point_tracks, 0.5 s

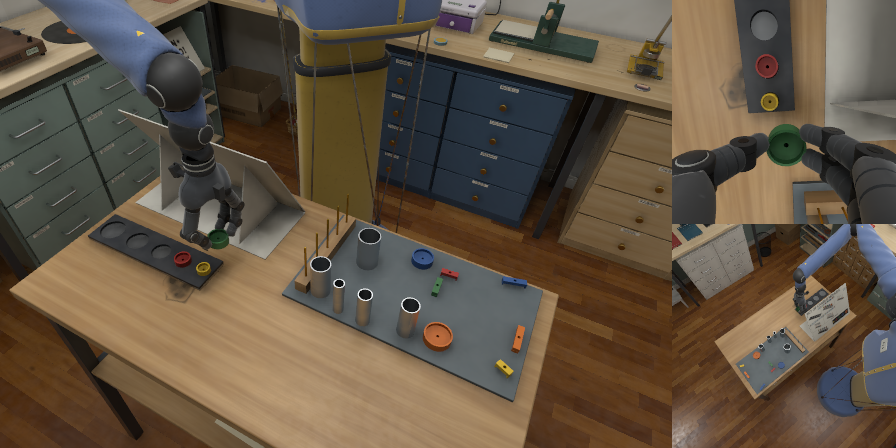R -260 21 1004, -2 72 69, 56 -56 60, 34, tips 0 -28 176, 15 26 177, -15 31 178. Base. Camera 853, 3 -72 -70
0: (204.5, 190.1, 0.921)
1: (205.0, 240.3, 0.988)
2: (223.0, 225.9, 1.021)
3: (0.000, -0.028, 0.176)
4: (0.015, 0.026, 0.177)
5: (-0.015, 0.031, 0.178)
base: (0.000, 0.000, 0.000)

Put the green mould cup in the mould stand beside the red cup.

0: (159.8, 192.0, 0.971)
1: (166.0, 238.1, 1.042)
2: (178.3, 227.5, 1.067)
3: (0.000, -0.004, 0.167)
4: (0.015, 0.010, 0.172)
5: (-0.015, 0.011, 0.172)
